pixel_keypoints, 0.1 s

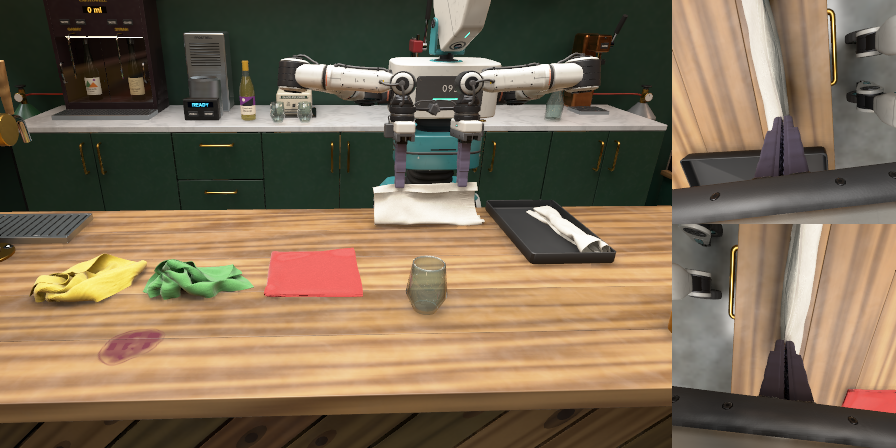R 172 -111 1334, -1 96 28, 4 28 -96, 2. L 343 -115 1343, 0 96 28, -4 -28 96, 2. Base. Camera 1463, 1 -91 -40

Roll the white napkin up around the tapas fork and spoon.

R563374517560438513562441519 L625373518620437519623439514 B500500500
